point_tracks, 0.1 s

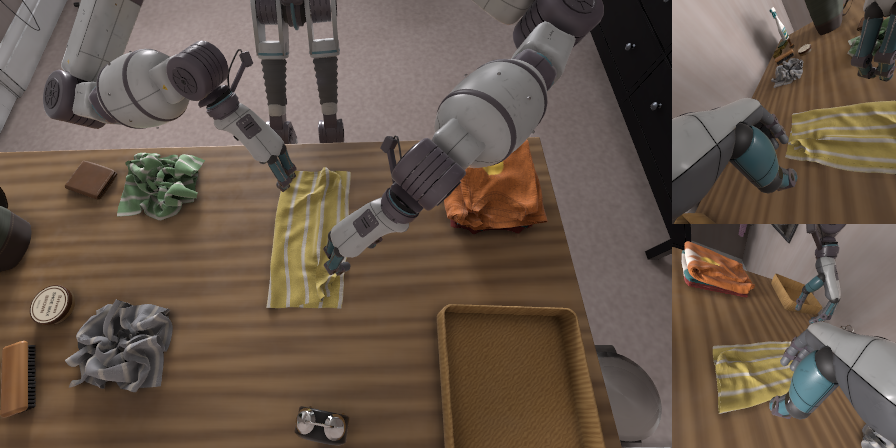R -141 -127 844, 6 41 91, 70 64 -33, 60, tips 21 18 153, 30 98 155, 6 98 154. L 41 54 751, 6 40 91, 86 -48 15, 48, tips 21 -24 153, 30 -92 155, 6 -92 154. Base. Camera 1641, -6 -41 -91
0: (260.0, 133.8, 0.734)
1: (261.6, 156.8, 0.857)
2: (284.2, 177.5, 0.830)
3: (0.021, 0.018, 0.153)
4: (0.030, 0.098, 0.155)
5: (0.006, 0.098, 0.154)
10: (354.3, 226.2, 0.641)
11: (369.5, 241.3, 0.756)
12: (340.6, 257.9, 0.746)
13: (0.021, -0.024, 0.153)
14: (0.030, -0.092, 0.155)
15: (0.006, -0.092, 0.154)
base: (0.000, 0.000, 0.000)

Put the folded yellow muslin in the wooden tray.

0: (260.2, 137.1, 0.737)
1: (260.6, 157.8, 0.861)
2: (285.9, 181.9, 0.831)
3: (0.021, 0.011, 0.153)
4: (0.030, 0.105, 0.155)
5: (0.006, 0.105, 0.154)
10: (353.1, 225.3, 0.647)
11: (370.6, 238.3, 0.764)
12: (336.9, 258.7, 0.750)
13: (0.021, -0.016, 0.153)
14: (0.030, -0.100, 0.155)
15: (0.006, -0.100, 0.154)
